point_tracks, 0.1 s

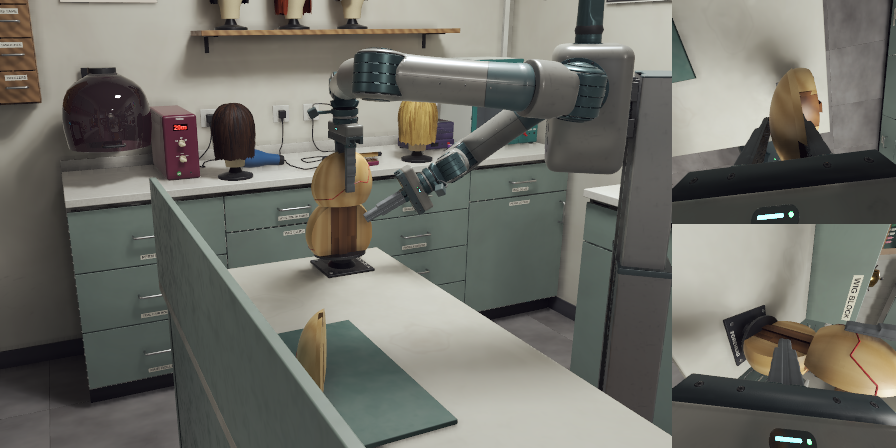R 90 -21 1787, -86 51 4, -50 -81 -30, 0. L 25 -102 1732, 1 96 29, -37 -26 89, 49. Base. Camera 635, -1 -96 -28
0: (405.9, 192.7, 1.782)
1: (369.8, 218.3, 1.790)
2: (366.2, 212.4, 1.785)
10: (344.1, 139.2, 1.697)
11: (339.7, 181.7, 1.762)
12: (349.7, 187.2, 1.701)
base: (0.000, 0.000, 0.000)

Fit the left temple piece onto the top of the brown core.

0: (406.0, 192.6, 1.782)
1: (369.9, 218.3, 1.791)
2: (366.3, 212.3, 1.785)
10: (344.5, 141.2, 1.698)
11: (340.9, 183.9, 1.759)
12: (349.2, 188.6, 1.707)
